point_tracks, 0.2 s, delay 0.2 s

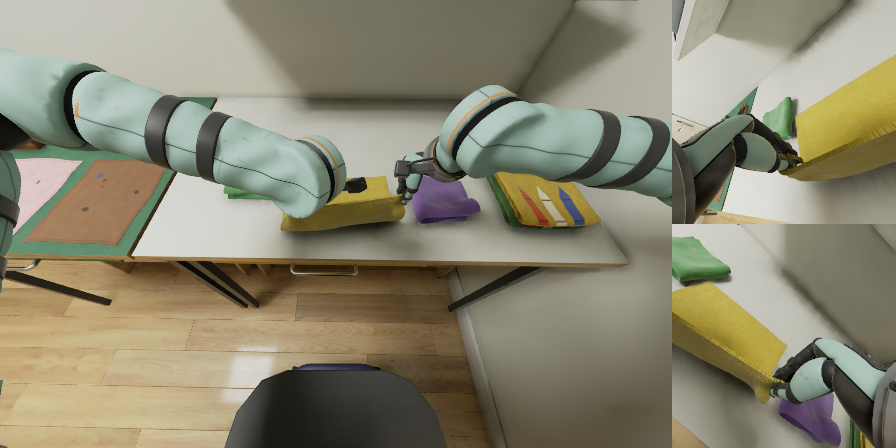R 130 -54 433, -10 65 75, -1 -76 65, 0, tips 11 30 105, 18 39 105, 3 39 106. L -79 -36 440, -5 53 84, 48 75 -45, 0, tips 10 -33 106, 18 -43 106, 8 -46 107. Base. Head 0 41. Camera 1227, 0 -54 -84
0: (427.4, 136.3, 0.343)
1: (403.1, 198.4, 0.426)
2: (401.0, 191.4, 0.439)
3: (0.011, 0.030, 0.105)
4: (0.018, 0.039, 0.105)
5: (0.003, 0.039, 0.106)
10: (286.8, 157.0, 0.339)
11: (296.9, 208.5, 0.436)
12: (292.8, 201.2, 0.445)
13: (0.010, -0.033, 0.106)
14: (0.018, -0.043, 0.106)
15: (0.008, -0.046, 0.107)
base: (0.000, 0.000, 0.000)
head: (0.001, 0.722)

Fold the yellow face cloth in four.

0: (426.9, 135.1, 0.346)
1: (403.1, 197.4, 0.428)
2: (400.9, 190.4, 0.442)
3: (0.016, 0.060, 0.091)
4: (0.015, 0.022, 0.095)
5: (0.004, 0.030, 0.100)
10: (286.9, 155.6, 0.341)
11: (296.8, 207.4, 0.438)
12: (292.7, 200.2, 0.447)
13: (0.016, -0.066, 0.090)
14: (0.016, -0.023, 0.096)
15: (0.005, -0.033, 0.100)
head: (0.000, 0.722)
